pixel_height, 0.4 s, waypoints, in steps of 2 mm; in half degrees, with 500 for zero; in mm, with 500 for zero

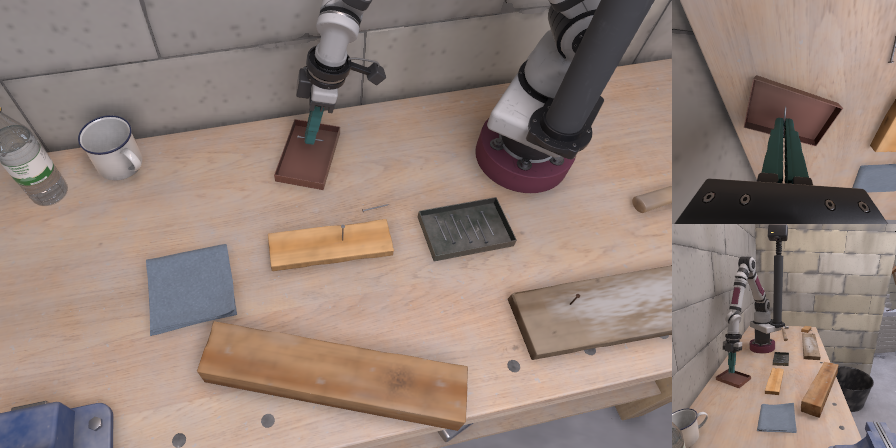R -40 702 650, -20 98 -1, 2 0 -100, 2. Camera 1629, 1 84 55, 100 -1 0

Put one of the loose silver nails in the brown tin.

R305141451500502503498
